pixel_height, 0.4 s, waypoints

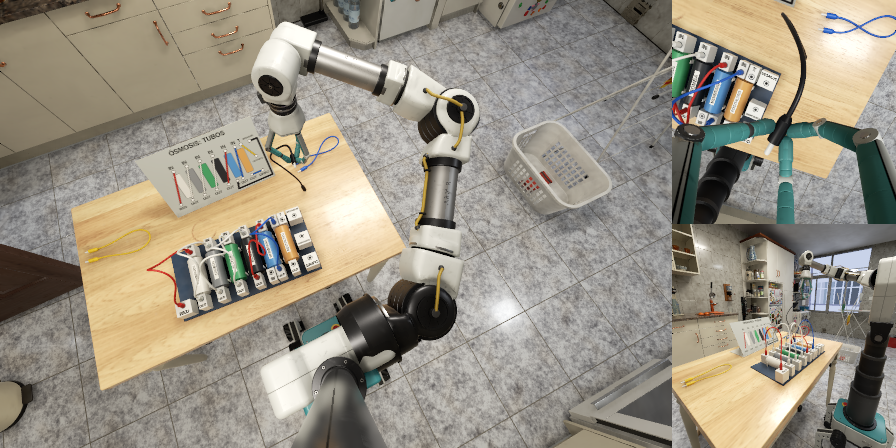R -114 719 470, -1 100 0, 96 0 27, 9, tips 0 -16 199, 7 6 197, -6 6 197. Base. Camera 1122, 0 93 36, 100 0 0

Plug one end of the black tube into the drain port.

R305200274488491500496t500522492i500486498m499486498 B500500500
